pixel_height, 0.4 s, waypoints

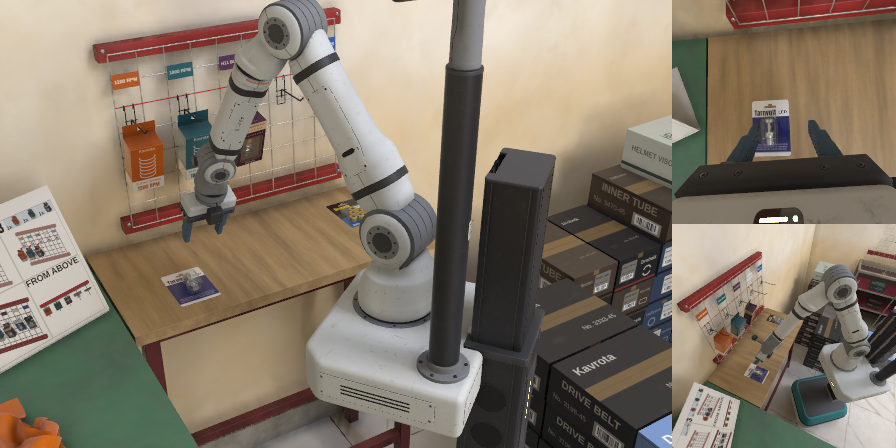R -308 888 1569, -25 91 32, 84 4 54, 68. Camera 1018, 0 48 87, 100 1 0

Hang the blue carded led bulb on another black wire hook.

R188260074487504485500
